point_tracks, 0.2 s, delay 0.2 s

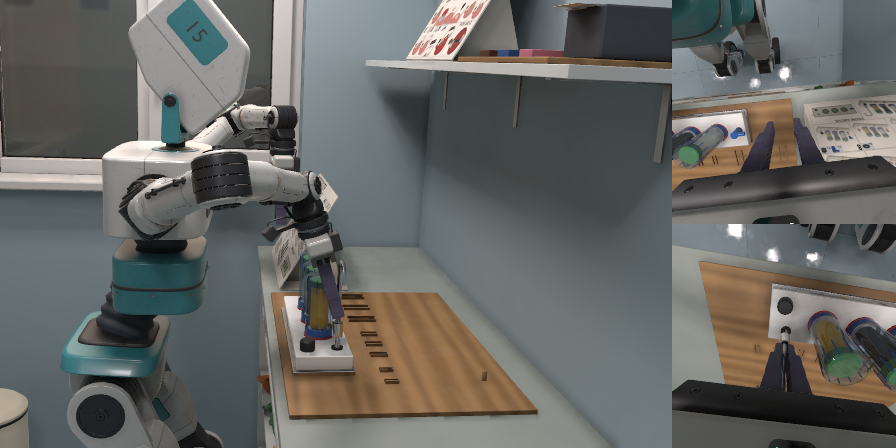R 1 173 1468, 26 93 25, -13 -22 97, 9. L -144 -16 1896, -4 98 21, -17 -22 96, 35. Base. Camera 619, 5 -98 -22
0: (319.9, 254.2, 1.438)
1: (336.7, 311.8, 1.454)
2: (334.8, 307.0, 1.482)
10: (280.6, 171.0, 1.871)
11: (278.3, 214.7, 1.923)
12: (280.4, 219.1, 1.870)
base: (0.000, 0.000, 0.000)

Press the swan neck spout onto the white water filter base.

0: (320.0, 263.2, 1.444)
1: (336.5, 319.7, 1.464)
2: (335.1, 316.2, 1.484)
